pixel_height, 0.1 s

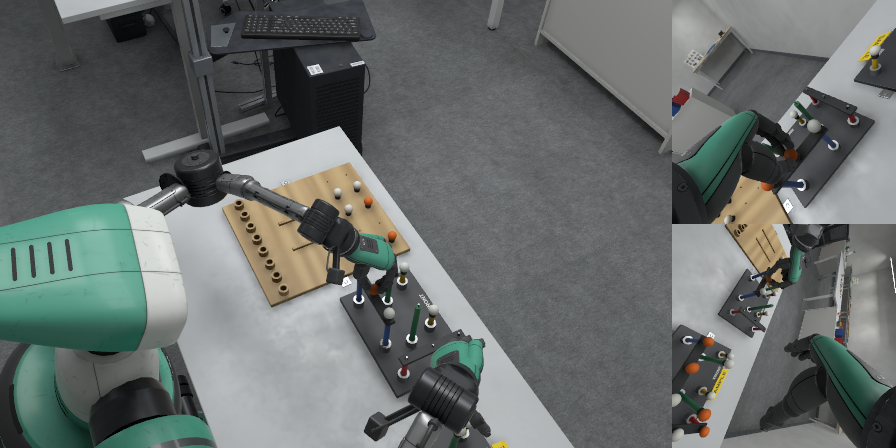R 204 882 396, 54 84 -4, -15 13 98, 96, tips 15 -12 123, 21 106 124, 4 106 125, -13 107 122, -28 104 102. L 81 1053 696, 1 100 0, -99 1 -11, 9, tips 14 -34 124, 24 -59 126, 6 -58 125, -9 -40 58, -21 -40 53. Base. Camera 1211, 0 78 63, 100 -1 0

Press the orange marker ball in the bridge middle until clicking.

R471391329 L372288144500500501491t504476491i497515494m499511495r499499498l500499498 B500500500
